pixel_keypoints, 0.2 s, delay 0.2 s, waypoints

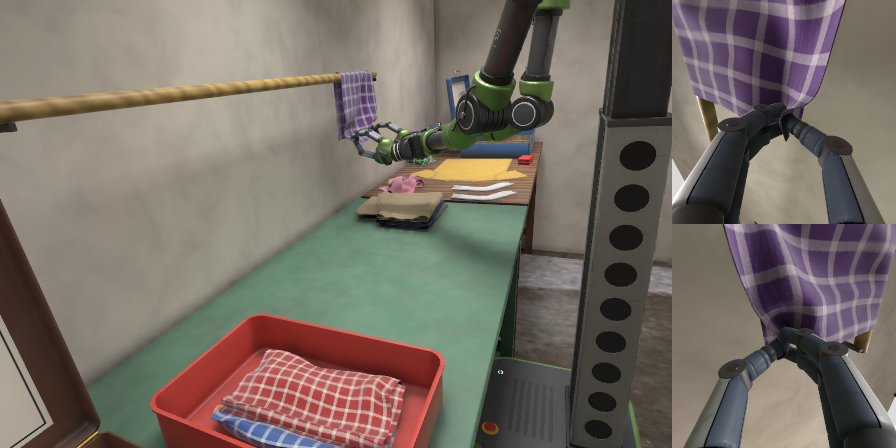R 158 -367 1602, -85 -46 26, 29 -82 -49, 0, tips 0 -3 145, 12 4 147, -12 4 147. L 69 -297 1429, -85 -45 26, -29 83 48, 0, tips 0 5 145, 12 -6 147, -12 -4 147. Base. Camera 521, -10 -94 -33

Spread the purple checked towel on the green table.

R577361477548348480549341480t500531478i500475485m500475485 L559375475527361478529352478t500470480i500527485m500525486 B500500500
